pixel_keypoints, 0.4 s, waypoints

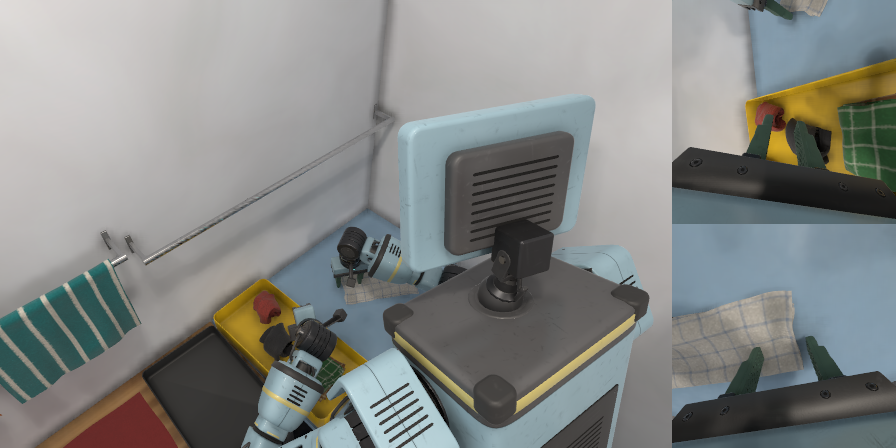R 41 184 1343, -2 63 78, -98 15 -15, 58. L -95 258 1125, -25 0 97, 21 98 5, 30. Base. Camera 1099, 2 -72 -70

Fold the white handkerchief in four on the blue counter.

R515559511 L472658500 B500500500
